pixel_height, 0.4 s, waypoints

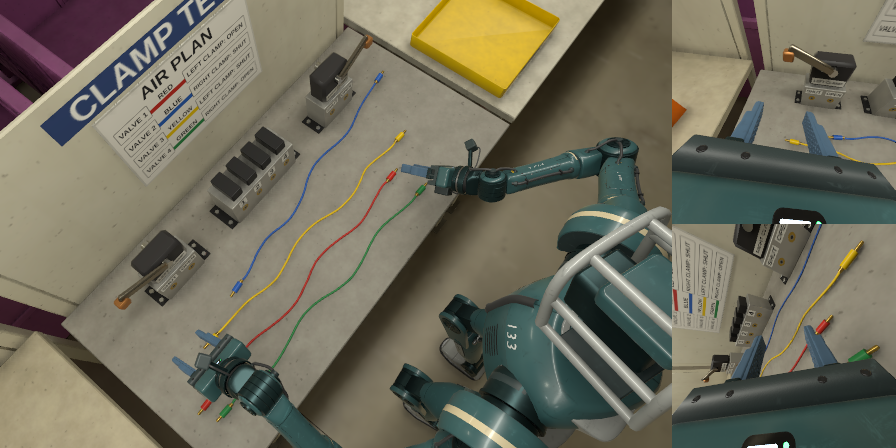R 186 1090 562, -80 41 43, 57 73 37, 55. L -297 980 105, -77 49 41, 55 19 81, 56. Base. Camera 1213, -1 94 35, 100 1 0

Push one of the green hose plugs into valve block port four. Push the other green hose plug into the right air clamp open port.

R410178106478522466492 L184373182502450486491 B500500500
